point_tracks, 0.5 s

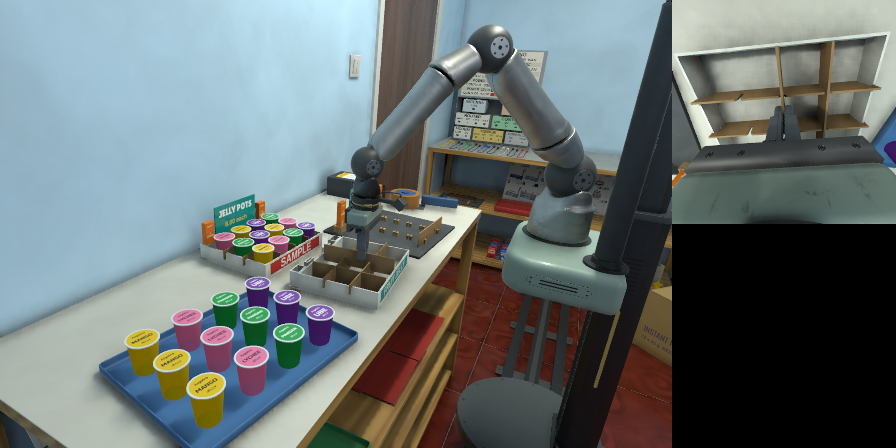R 63 73 1052, -4 93 35, -40 31 -86, 2. Base. Camera 1262, 4 -93 -35
0: (364.1, 206.3, 1.010)
1: (362.7, 251.5, 1.062)
2: (359.6, 254.8, 1.043)
base: (0.000, 0.000, 0.000)

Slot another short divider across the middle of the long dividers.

0: (363.7, 211.7, 1.015)
1: (362.2, 256.6, 1.066)
2: (359.3, 259.7, 1.049)
